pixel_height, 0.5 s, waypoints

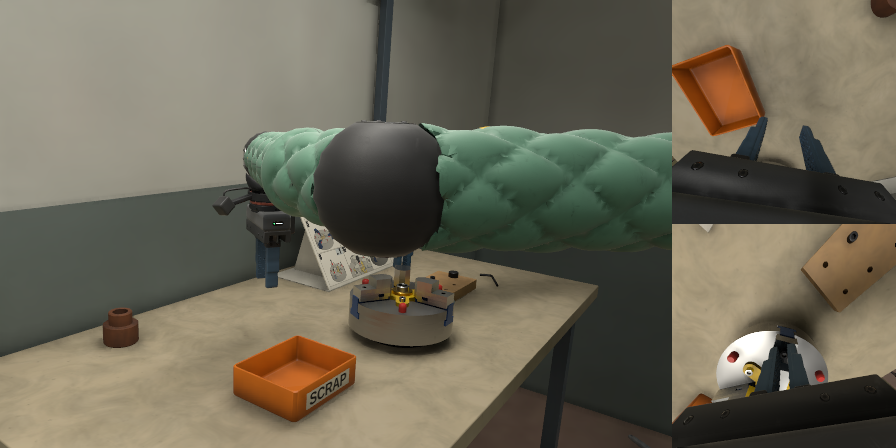R 158 325 1160, 0 100 0, 93 0 38, 12. L -108 299 942, 0 100 0, -41 0 91, 46. Base. Camera 451, 1 21 98, 100 -5 0

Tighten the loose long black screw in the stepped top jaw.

R403262125500624500489 L266275152500500500500 B500500500
